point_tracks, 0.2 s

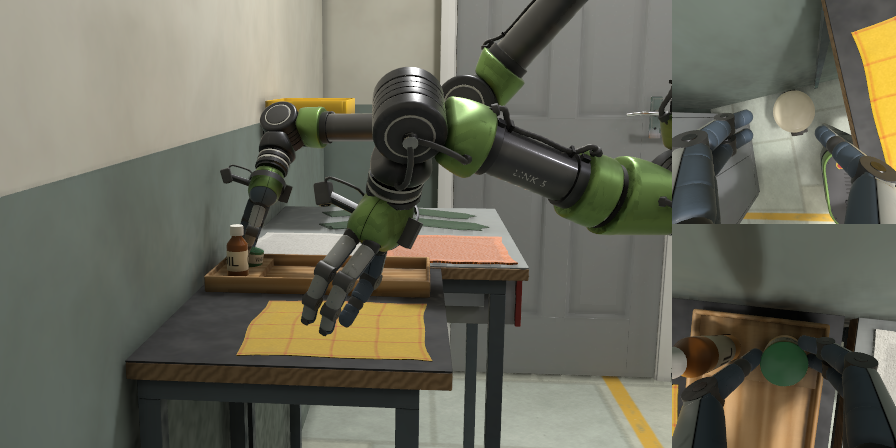R -165 43 1403, -33 93 14, -9 -18 98, 41, tips 0 -32 145, 12 23 146, -12 30 147. L -1 99 848, -44 90 8, 36 9 93, 68, tips 0 43 145, 12 -42 146, -12 -42 146. Base. Camera 1154, -1 -98 -19
0: (265.2, 184.2, 1.386)
1: (243.7, 250.1, 1.373)
2: (244.4, 243.0, 1.433)
3: (0.000, -0.032, 0.145)
4: (0.012, 0.023, 0.146)
5: (-0.012, 0.030, 0.147)
10: (382.8, 215.6, 0.839)
11: (347.8, 313.2, 0.889)
12: (319.2, 314.5, 0.808)
13: (0.000, 0.043, 0.145)
14: (0.012, -0.042, 0.146)
15: (-0.012, -0.042, 0.146)
base: (0.000, 0.000, 0.000)

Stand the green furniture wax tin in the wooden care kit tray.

0: (264.4, 184.6, 1.386)
1: (242.9, 249.6, 1.380)
2: (243.4, 244.3, 1.425)
3: (0.000, -0.025, 0.144)
4: (0.012, 0.022, 0.146)
5: (-0.012, 0.020, 0.145)
10: (382.3, 215.7, 0.839)
11: (347.5, 313.2, 0.890)
12: (318.6, 314.6, 0.807)
